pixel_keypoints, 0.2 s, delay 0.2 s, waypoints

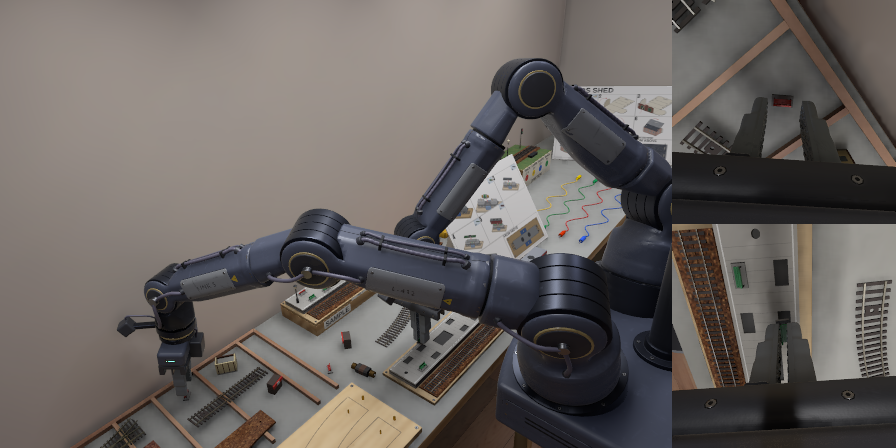R 172 224 990, 12 89 44, -72 -23 65, 5. L -297 310 958, -4 89 46, -5 -46 89, 27. Base. Camera 720, -10 -88 -46

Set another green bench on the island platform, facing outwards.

R582599505590675505578666508 L344669507352728506347755506 B500500500
